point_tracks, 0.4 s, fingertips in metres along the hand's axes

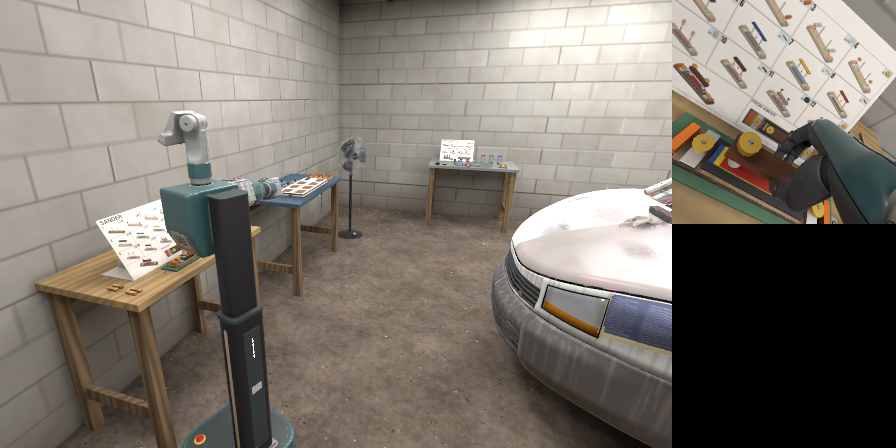R -732 86 1822, -6 96 29, -94 -15 30, 22, tips 15 27 124, 25 64 126, 6 64 125, -10 43 56, -22 42 51. Base. Camera 768, 0 -94 -33
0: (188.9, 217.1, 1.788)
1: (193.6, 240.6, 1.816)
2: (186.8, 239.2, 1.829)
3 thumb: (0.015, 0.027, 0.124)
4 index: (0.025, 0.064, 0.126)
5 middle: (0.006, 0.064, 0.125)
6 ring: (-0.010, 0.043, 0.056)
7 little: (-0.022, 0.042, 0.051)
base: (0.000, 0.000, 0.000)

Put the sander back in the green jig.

0: (188.8, 217.1, 1.787)
1: (194.0, 240.7, 1.815)
2: (186.2, 239.1, 1.829)
3 thumb: (0.015, 0.024, 0.124)
4 index: (0.024, 0.066, 0.126)
5 middle: (0.006, 0.067, 0.125)
6 ring: (-0.010, 0.043, 0.055)
7 little: (-0.021, 0.041, 0.052)
